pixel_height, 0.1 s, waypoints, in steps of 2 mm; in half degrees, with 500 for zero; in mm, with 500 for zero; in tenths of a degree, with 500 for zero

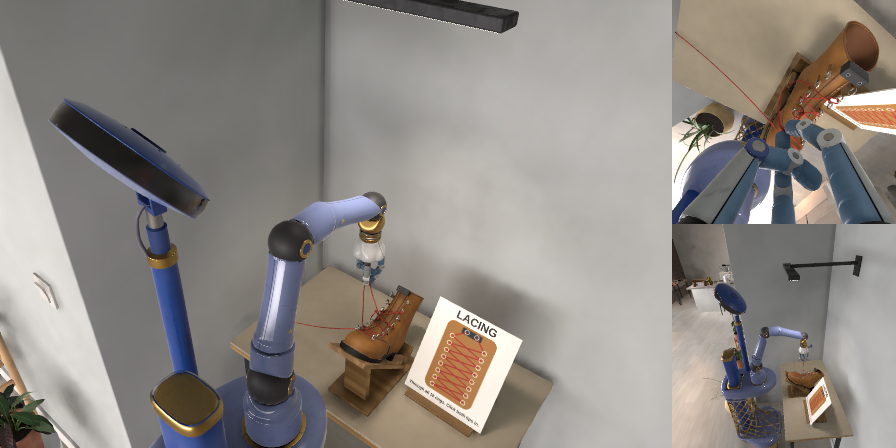R 112 1031 1196, 0 100 0, 78 0 -62, 13, tips 0 27 99, 9 5 147, -7 2 146. Base. Camera 2174, 1 57 82, 100 -2 0

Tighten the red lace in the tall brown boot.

R366278571500500500497t500500499i497499499m501502500 B500500500
